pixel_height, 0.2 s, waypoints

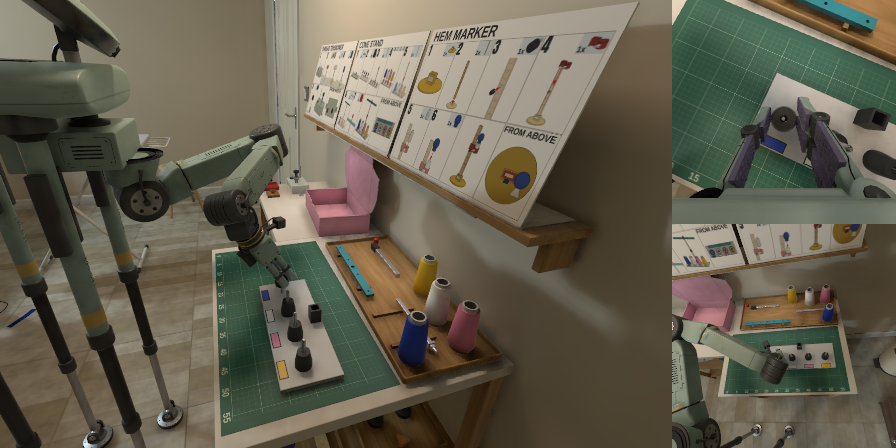R -119 478 697, 36 87 34, 68 0 -73, 33. Base. Camera 549, 2 43 90, 100 -4 0

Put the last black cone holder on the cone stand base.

R281281048500500500468 B500500500
